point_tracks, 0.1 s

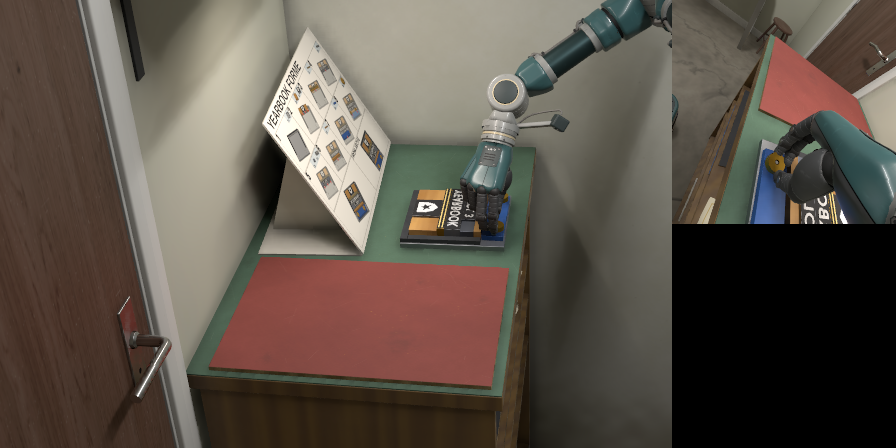R 278 -3 1975, 5 88 48, -45 44 -77, 12, tips 11 33 123, 22 63 126, 6 57 124, -10 43 56, -22 42 51. Base. Camera 1096, -9 -85 -52
0: (493.8, 159.8, 1.917)
1: (495.5, 217.5, 1.987)
2: (489.3, 225.4, 1.962)
3: (0.011, 0.033, 0.123)
4: (0.022, 0.063, 0.126)
5: (0.006, 0.057, 0.124)
6: (-0.010, 0.043, 0.056)
7: (-0.022, 0.042, 0.051)
base: (0.000, 0.000, 0.000)

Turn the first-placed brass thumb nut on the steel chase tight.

0: (495.9, 160.1, 1.917)
1: (497.0, 219.4, 1.981)
2: (492.9, 224.4, 1.966)
3: (0.029, 0.063, 0.110)
4: (0.020, 0.044, 0.118)
5: (0.005, 0.048, 0.119)
6: (-0.010, 0.043, 0.055)
7: (-0.021, 0.042, 0.050)
